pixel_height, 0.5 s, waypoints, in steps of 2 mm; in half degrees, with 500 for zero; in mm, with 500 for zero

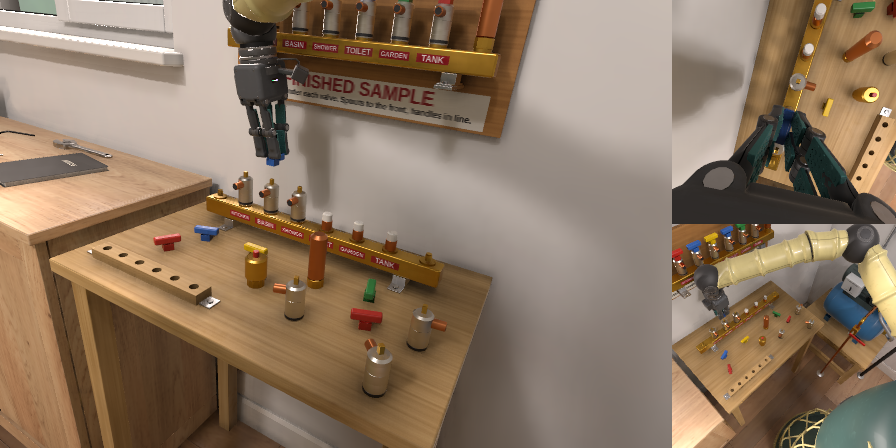R -103 184 749, 17 98 5, -47 12 -88, 14. Camera 1131, 4 40 91, 100 -9 0

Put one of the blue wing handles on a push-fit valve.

R270151469498500501493
